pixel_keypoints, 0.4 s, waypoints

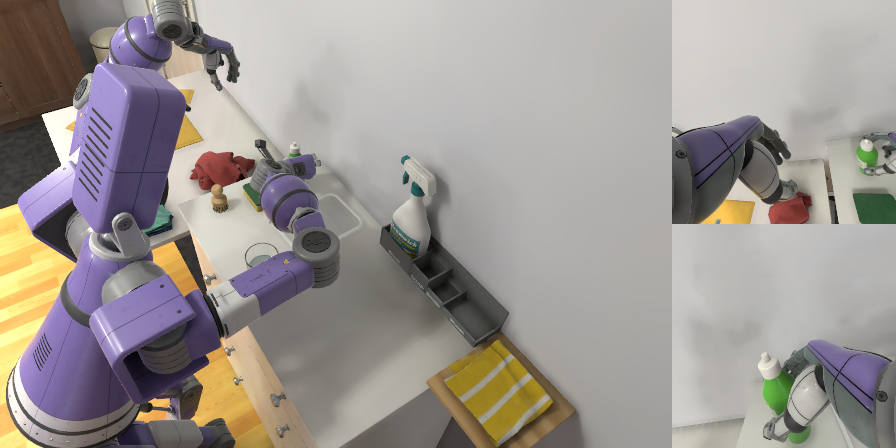R -113 -168 1378, -24 -11 96, 95 -20 22, 67, tips 15 3 125, 23 86 126, 6 84 126, -10 40 66. L -280 -362 1250, 5 71 70, -52 62 -59, 32, tips 15 -23 124, 23 -70 126, 6 -70 125, -10 -40 66. Base. Camera 1955, 2 -67 -74

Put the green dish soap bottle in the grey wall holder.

R467408502446413503472406501t500503500i500494500m500492500r500499500 L379217500t500501500i500500500m500500500r500500500
